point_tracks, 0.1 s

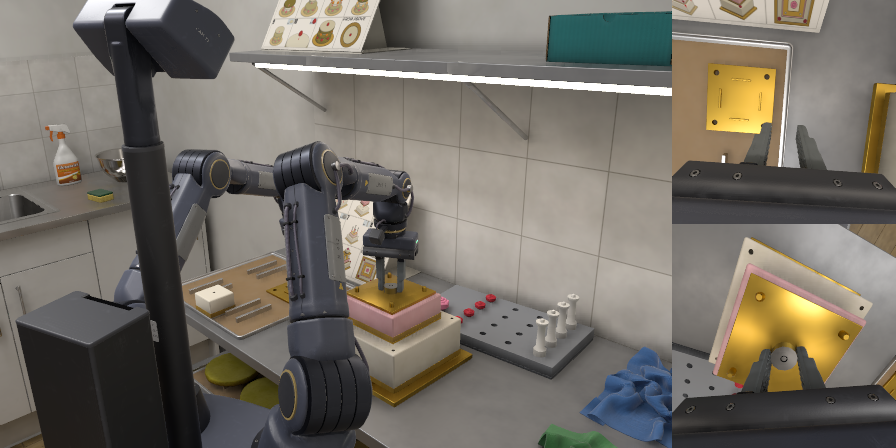R 120 133 1319, 4 94 33, -95 -7 32, 31. L -69 93 1584, 22 85 48, 67 23 -71, 30. Base. Camera 749, -3 -94 -33
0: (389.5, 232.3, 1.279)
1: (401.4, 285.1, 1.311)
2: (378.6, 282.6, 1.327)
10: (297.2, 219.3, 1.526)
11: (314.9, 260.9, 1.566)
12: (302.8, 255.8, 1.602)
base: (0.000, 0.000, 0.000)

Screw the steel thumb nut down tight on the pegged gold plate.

0: (389.2, 232.1, 1.279)
1: (404.4, 285.3, 1.308)
2: (375.0, 282.1, 1.329)
10: (297.0, 219.4, 1.526)
11: (314.8, 260.9, 1.566)
12: (302.6, 255.8, 1.602)
